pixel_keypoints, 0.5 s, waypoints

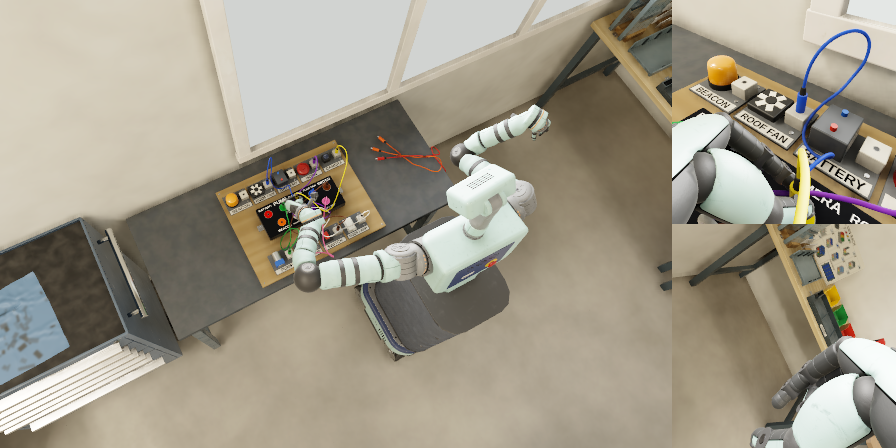R 771 -337 1919, 9 52 85, 79 -56 26, 11, tips 13 23 104, 13 55 105, 5 37 62. L -152 -100 1933, 15 -40 90, 99 5 -14, 2, tips 13 -28 105, 14 -48 106, 5 -37 53. Base. Camera 2694, 7 -33 -94

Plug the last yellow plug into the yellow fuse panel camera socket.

R708335500696370500702364500t500500500i499501500m500500500 L454478500461461501458461500t501488497i502512496m500500500 B500500500
